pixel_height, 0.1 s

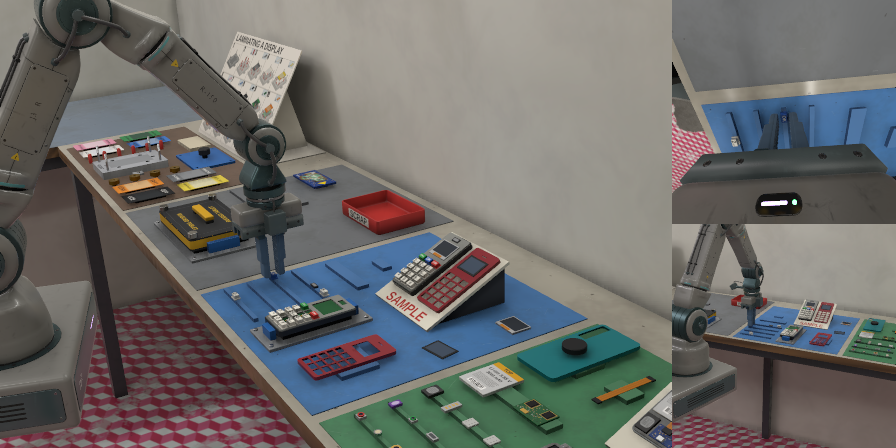R -151 606 1370, 0 100 0, 89 0 46, 15. Base. Camera 631, -3 36 93, 100 7 0

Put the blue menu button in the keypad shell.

R272268023500500500500 B500500500
